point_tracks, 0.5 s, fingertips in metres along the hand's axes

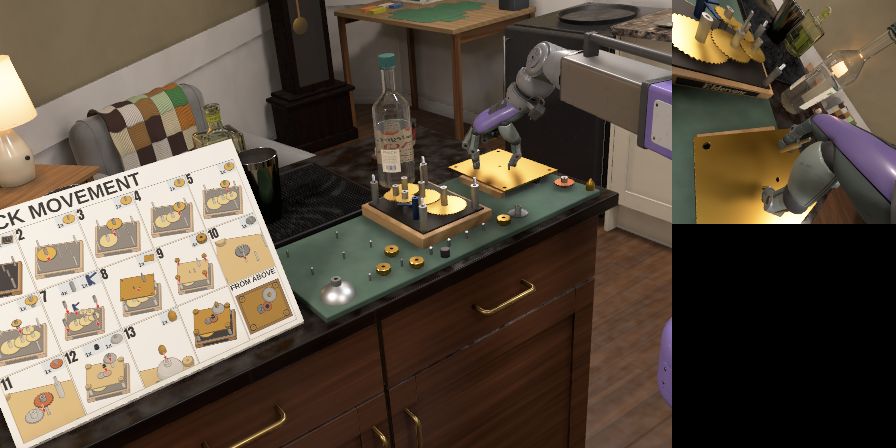R 320 -130 1395, 19 79 58, -93 -4 36, 58, tips 14 9 122, 24 80 123, 6 85 123, -8 29 64, -17 31 57. Base. Camera 599, -12 -89 -45
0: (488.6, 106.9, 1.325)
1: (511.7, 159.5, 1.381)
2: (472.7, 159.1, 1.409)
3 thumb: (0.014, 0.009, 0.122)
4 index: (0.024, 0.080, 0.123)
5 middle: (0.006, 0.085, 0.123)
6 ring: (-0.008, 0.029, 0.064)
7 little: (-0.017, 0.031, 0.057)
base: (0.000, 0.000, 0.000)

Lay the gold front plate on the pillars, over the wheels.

0: (479.9, 109.1, 1.314)
1: (499.7, 162.2, 1.372)
2: (467.3, 161.7, 1.396)
3 thumb: (0.017, 0.018, 0.121)
4 index: (0.023, 0.079, 0.123)
5 middle: (0.007, 0.079, 0.122)
6 ring: (-0.009, 0.030, 0.063)
7 little: (-0.016, 0.031, 0.058)
